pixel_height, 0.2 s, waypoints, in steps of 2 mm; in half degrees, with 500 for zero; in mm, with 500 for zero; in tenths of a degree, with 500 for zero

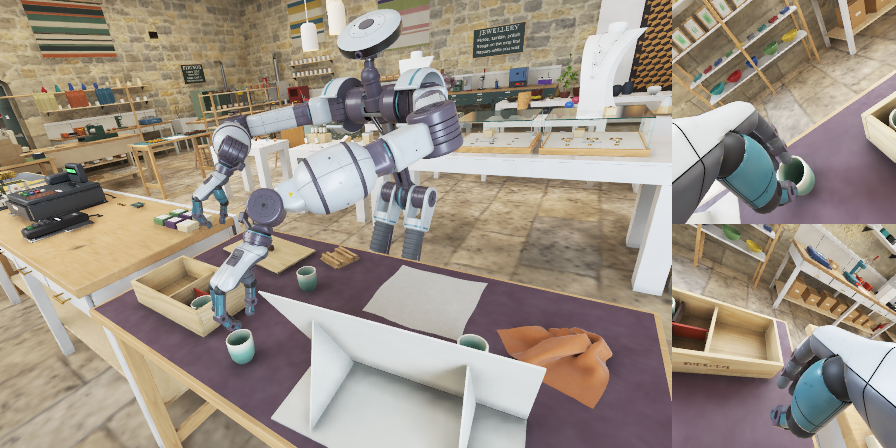R -467 407 1094, -1 100 0, -89 0 -46, 24, tips 21 36 153, 29 80 154, 6 80 154. L -271 471 640, 0 100 0, 62 0 79, 26, tips 21 -35 153, 30 -81 155, 6 -81 154. Base. Camera 1421, -4 39 92, 99 11 0

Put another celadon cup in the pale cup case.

R214220507500500500499t500500500i500500500m500499500 L240313475500500500501t500500500i500500500m500500500 B500500500
